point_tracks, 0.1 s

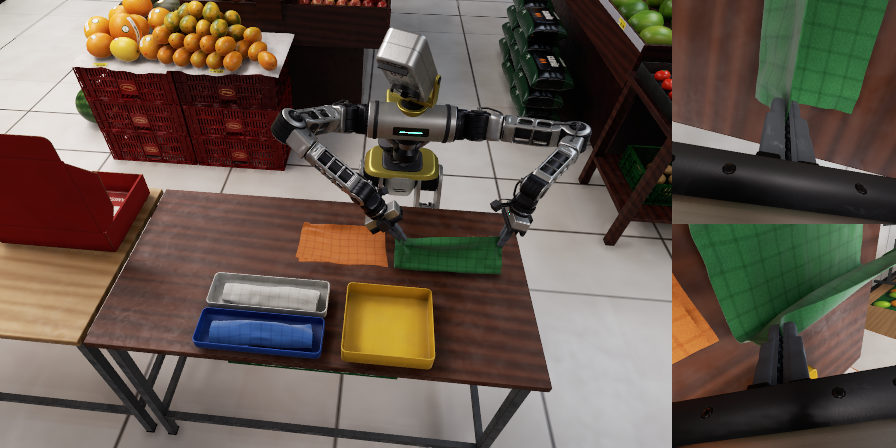R 205 43 1412, 62 65 44, 78 -43 -46, 2. L 514 55 1403, -22 76 61, 10 -61 79, 2. Base. Camera 1159, 0 -69 -72
0: (378.4, 211.4, 1.359)
1: (397.6, 238.0, 1.417)
2: (403.5, 235.1, 1.407)
10: (518.3, 210.6, 1.329)
11: (499.6, 238.3, 1.411)
12: (500.9, 242.9, 1.394)
base: (0.000, 0.000, 0.000)

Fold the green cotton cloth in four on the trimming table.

0: (378.7, 209.0, 1.378)
1: (397.6, 235.3, 1.436)
2: (403.0, 232.7, 1.427)
10: (516.4, 207.7, 1.350)
11: (498.2, 236.2, 1.429)
12: (499.5, 240.1, 1.413)
